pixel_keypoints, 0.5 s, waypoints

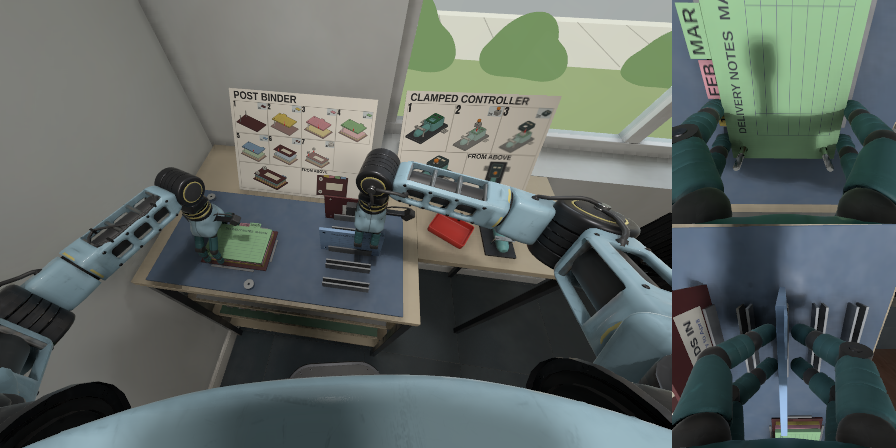R 75 32 631, 0 55 84, -15 83 -54, 12, tips 19 -14 130, 19 14 131, -19 14 131, -19 -14 131. L -316 44 700, 1 55 84, -14 83 -54, 103, tips 19 60 131, 19 -60 131, -19 -60 131, -19 60 131. Base. Camera 650, 0 -54 -84

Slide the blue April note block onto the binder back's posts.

R534474500529512495528522505t500524488i500464478m500464478r500537477 L367485500376554497395493503t500506500i500494500m500494500r500506500 B500500500
